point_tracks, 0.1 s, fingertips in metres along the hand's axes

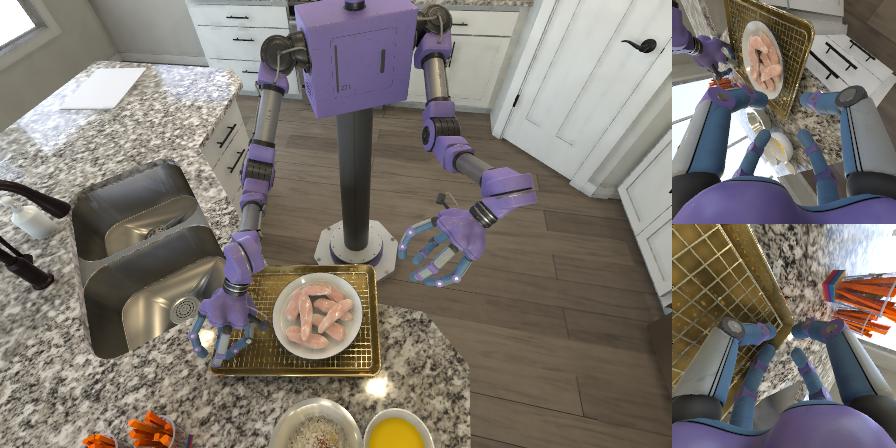R -303 326 841, -32 92 23, -90 -23 -37, 38, tips 0 -29 179, 29 0 179, 0 29 179, -25 -8 177. L 201 105 815, -65 64 40, 28 -29 91, 70, tips 0 45 179, 44 0 179, 0 -45 179, -45 0 179. Camera 892, -6 -61 -79
0: (227.5, 310.6, 0.813)
1: (227.4, 352.0, 0.852)
2: (203.7, 350.2, 0.830)
3 thumb: (0.000, -0.029, 0.179)
4 index: (0.029, 0.000, 0.179)
5 middle: (0.000, 0.029, 0.179)
6 ring: (-0.025, -0.008, 0.177)
10: (455.4, 234.9, 0.767)
11: (417.5, 258.4, 0.856)
12: (415.7, 273.4, 0.774)
13 thumb: (0.000, 0.045, 0.179)
14 index: (0.044, 0.000, 0.179)
15 middle: (0.000, -0.045, 0.179)
16 ring: (-0.045, 0.000, 0.179)

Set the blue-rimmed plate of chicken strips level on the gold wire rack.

0: (210.0, 314.7, 0.815)
1: (211.2, 355.8, 0.854)
2: (185.7, 354.0, 0.830)
3 thumb: (0.000, -0.032, 0.181)
6 ring: (-0.032, -0.002, 0.180)
10: (454.9, 235.3, 0.766)
11: (417.1, 258.7, 0.856)
12: (415.1, 273.8, 0.774)
14 index: (0.045, 0.000, 0.179)
